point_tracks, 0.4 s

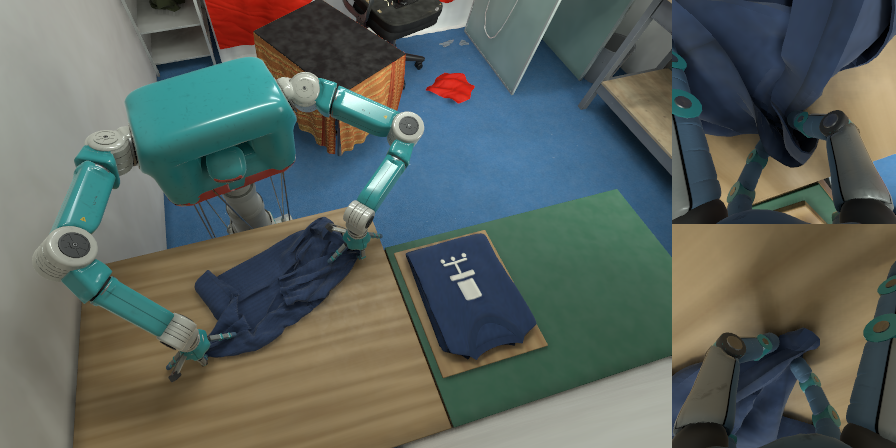R -381 364 1082, -1 51 86, -47 -76 44, 19, tips 0 -15 123, 94 0 111, 0 17 122, -95 0 110. L 63 86 1243, 0 51 86, -49 -75 44, 19, tips 0 14 123, 95 0 110, 0 -19 123, -96 0 109. Base. Camera 1132, 0 -50 -86
0: (188.6, 340.3, 0.979)
1: (204.1, 356.7, 1.074)
2: (199.8, 344.3, 1.091)
3: (0.000, -0.015, 0.123)
4: (0.094, 0.000, 0.111)
5: (0.000, 0.017, 0.122)
6: (-0.095, 0.000, 0.110)
10: (356.3, 231.3, 1.140)
11: (351.3, 244.5, 1.252)
12: (357.4, 253.8, 1.235)
13: (0.000, 0.014, 0.123)
14: (0.095, 0.000, 0.110)
15: (0.000, -0.019, 0.123)
16: (-0.096, 0.000, 0.109)
base: (0.000, 0.000, 0.000)

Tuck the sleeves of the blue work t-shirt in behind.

0: (188.9, 340.6, 0.981)
1: (203.7, 355.1, 1.078)
2: (200.7, 346.5, 1.090)
3: (0.000, -0.008, 0.123)
4: (0.096, 0.000, 0.109)
5: (0.000, 0.011, 0.123)
6: (-0.097, 0.000, 0.108)
10: (356.3, 231.7, 1.141)
11: (352.9, 247.1, 1.249)
12: (356.0, 251.9, 1.240)
13: (0.000, 0.006, 0.123)
14: (0.096, 0.000, 0.109)
15: (0.000, -0.013, 0.123)
base: (0.000, 0.000, 0.001)
